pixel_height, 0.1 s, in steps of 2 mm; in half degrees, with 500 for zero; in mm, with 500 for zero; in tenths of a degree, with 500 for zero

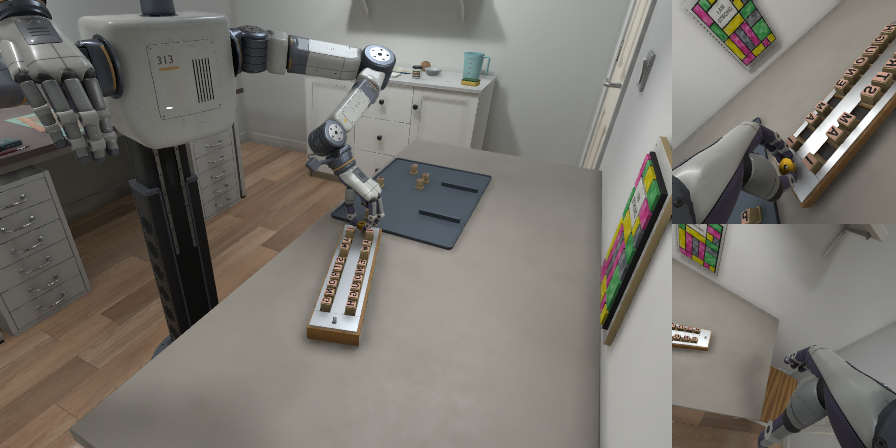R -311 173 511, 0 100 0, 73 0 -69, 96, tips 15 -12 123, 21 106 124, 4 106 125, -13 107 122, -28 104 102. L 67 521 900, 0 100 0, -89 0 46, 18, tips 16 -31 124, 24 -62 125, 7 -65 125, -10 -40 58, -21 -40 53. Base. Camera 1434, 0 50 86, 100 -1 0

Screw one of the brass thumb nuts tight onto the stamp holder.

R087135631 L361222457500499500485t500496499i500501499m500502499r500499499l500499499 B500500500
